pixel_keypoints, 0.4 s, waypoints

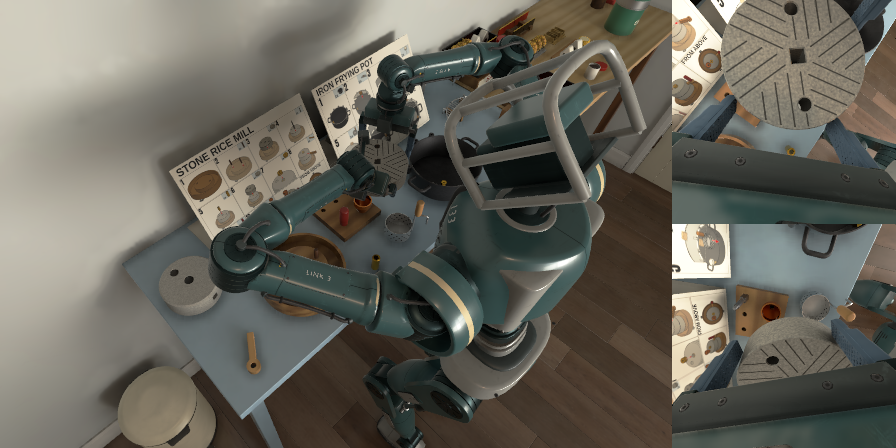R 124 -194 1125, -2 64 77, 93 29 -23, 110. L 78 -93 1065, 20 6 98, 93 30 -21, 110. Base. Camera 1032, 1 -60 -80

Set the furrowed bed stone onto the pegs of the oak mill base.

R553326491522378488571397489 L525424499557443500509422498 B501510500
